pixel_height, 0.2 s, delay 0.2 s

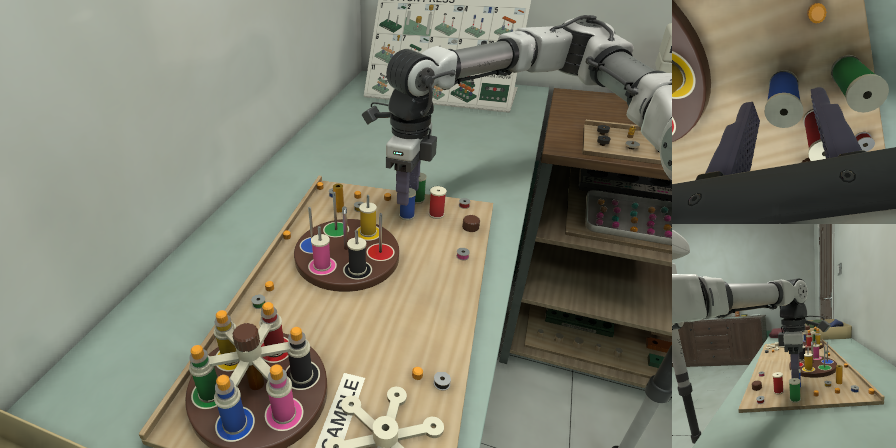R 110 506 804, 0 100 0, 45 0 89, 45. Base. Camera 576, -3 58 81, 100 5 0

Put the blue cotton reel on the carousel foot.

R407198052500500500500 B500500500
